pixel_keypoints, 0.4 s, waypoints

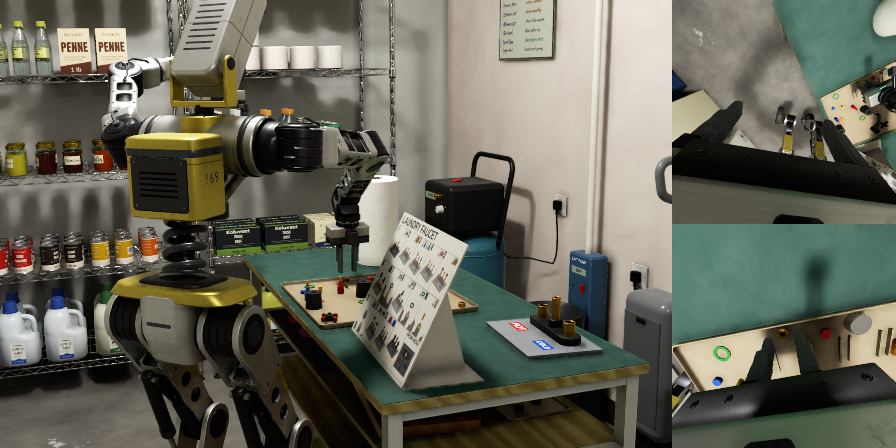R 31 120 2187, 0 97 26, 95 -8 32, 29. L -308 -252 2220, 2 98 19, 91 6 -41, 110. Base. Camera 581, -2 -98 -19

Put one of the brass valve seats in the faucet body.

R510513501 B500500500
